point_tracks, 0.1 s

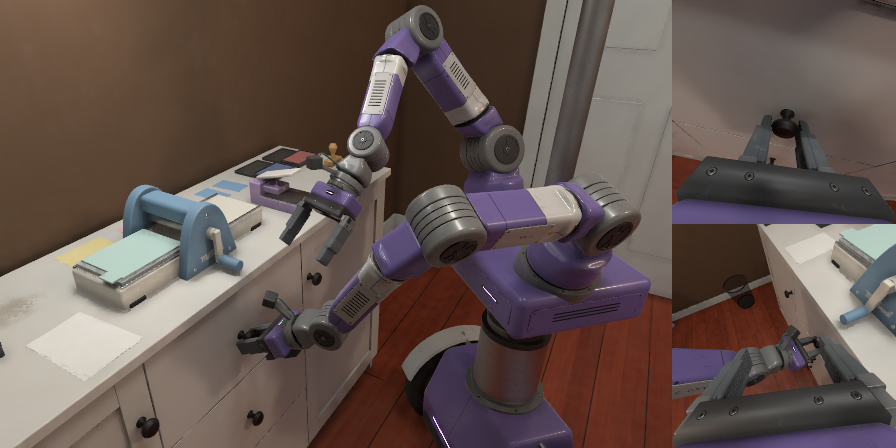R -57 43 925, -54 83 -15, -69 -33 64, 94. L -178 243 1037, -77 26 58, 45 -42 79, 35. Camera 1352, 0 -89 -47
0: (338.9, 192.8, 0.943)
1: (325.3, 257.5, 0.889)
2: (284.9, 235.2, 0.961)
10: (290.7, 331.7, 0.967)
11: (256.8, 331.8, 1.059)
12: (241.4, 347.7, 1.015)

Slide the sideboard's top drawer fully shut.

0: (338.6, 192.9, 0.943)
1: (325.0, 257.6, 0.889)
2: (284.7, 235.3, 0.961)
10: (290.1, 331.1, 0.969)
11: (257.4, 329.7, 1.065)
12: (238.1, 349.9, 1.009)
